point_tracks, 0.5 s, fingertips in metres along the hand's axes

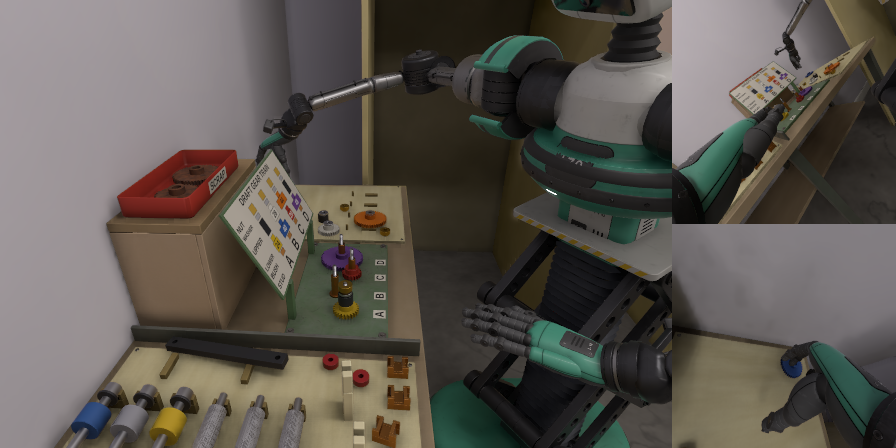R -179 -147 1203, 2 88 47, -80 -27 54, 89, tips 15 -5 125, 24 99 125, 6 99 125, -10 40 66, -22 39 60. L 278 217 632, -31 64 70, 68 67 -31, 30, tips 55 -104 74, 27 -144 97, 4 -153 102, -17 -145 98, -40 -122 85. Base. Camera 547, -3 -88 -47
0: (269.3, 131.8, 1.147)
1: (287.1, 176.3, 1.174)
2: (260.1, 168.7, 1.232)
3 thumb: (0.015, -0.005, 0.125)
4 index: (0.024, 0.099, 0.125)
5 middle: (0.006, 0.099, 0.125)
6 ring: (-0.010, 0.040, 0.066)
7 little: (-0.022, 0.039, 0.060)
10: (573.0, 328.8, 0.548)
11: (530.2, 377.6, 0.625)
12: (503.6, 352.2, 0.640)
13 thumb: (0.055, -0.104, 0.074)
14 index: (0.027, -0.144, 0.097)
15 middle: (0.004, -0.153, 0.102)
16 ring: (-0.017, -0.145, 0.098)
17 little: (-0.040, -0.122, 0.085)
base: (0.000, 0.000, 0.000)

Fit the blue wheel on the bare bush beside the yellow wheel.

0: (269.5, 131.8, 1.148)
1: (287.3, 176.3, 1.175)
2: (260.3, 168.8, 1.233)
4 index: (0.024, 0.098, 0.125)
7 little: (-0.021, 0.039, 0.060)
10: (572.7, 328.0, 0.549)
11: (530.0, 376.9, 0.625)
12: (503.5, 351.6, 0.641)
13 thumb: (0.056, -0.104, 0.074)
14 index: (0.027, -0.143, 0.097)
base: (-0.054, -0.077, 0.002)
